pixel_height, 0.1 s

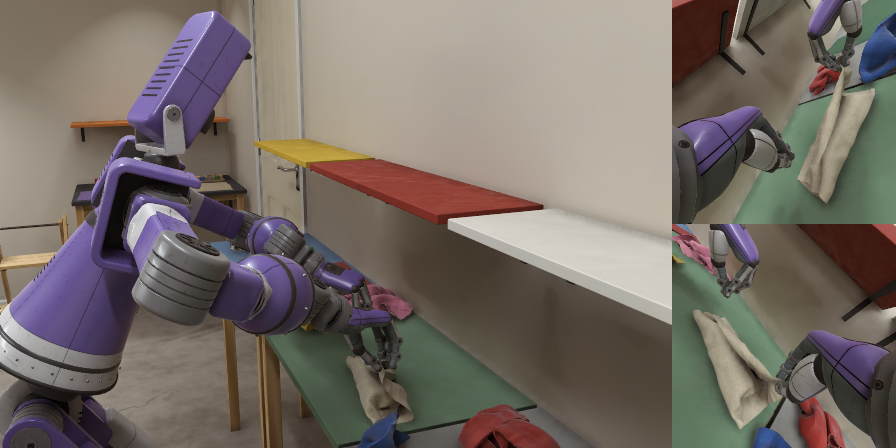R 69 496 1085, 33 94 6, 70 -29 65, 0, tips 16 41 123, 20 55 125, 5 54 125, -12 51 122. L 35 499 1300, 33 94 5, -87 28 39, 0, tips 13 -44 124, 22 -49 125, 4 -50 126, -13 -47 122. Base. Camera 605, 0 22 98, 100 2 0

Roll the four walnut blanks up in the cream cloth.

R376363108500499499500t500505498i500497499m500498499r500500500 L354321105500501499500t503490496i498508497m500502499r500500500 B500500500
